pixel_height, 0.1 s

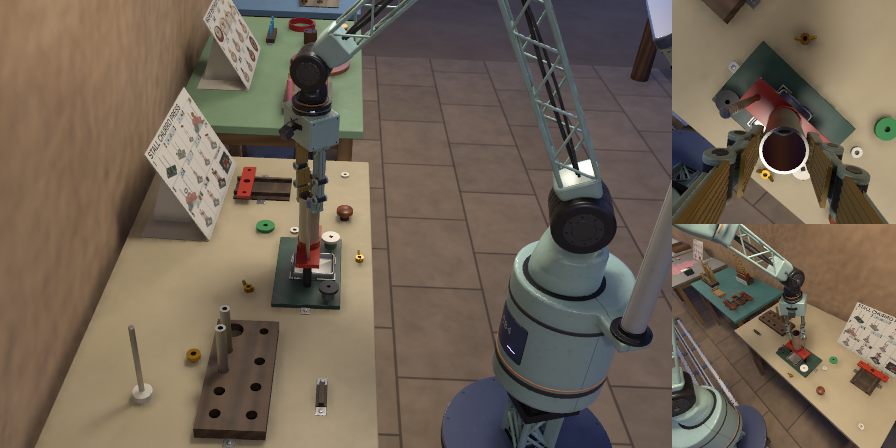R -29 949 1470, 0 100 0, -56 0 83, 49. Base. Camera 1185, 2 57 82, 100 -4 0

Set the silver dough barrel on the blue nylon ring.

R309196240500500500491 B500500500
